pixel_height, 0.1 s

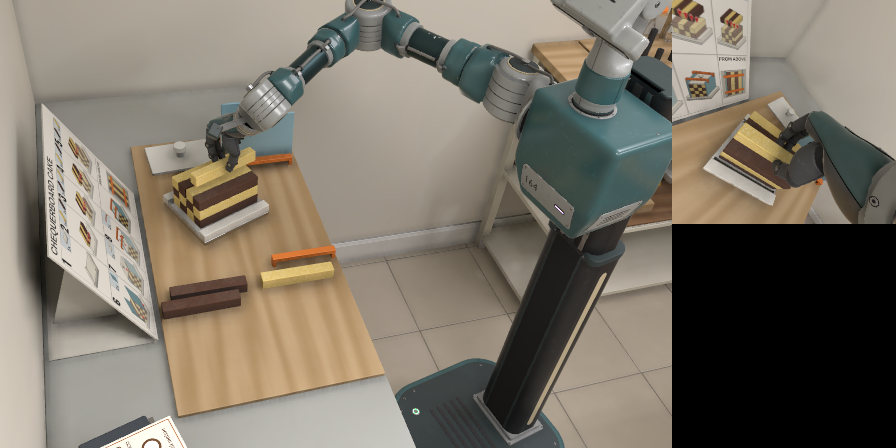R -139 962 1186, -1 100 1, -69 -1 73, 17, tips 15 30 124, 24 62 125, 6 62 125, -10 42 56, -22 42 51. Base. Camera 1128, 7 68 73, 100 -10 0

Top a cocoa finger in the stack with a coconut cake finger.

R225162162500503499485t501508498i500497499m500496498r500500500l500500500 B500500500
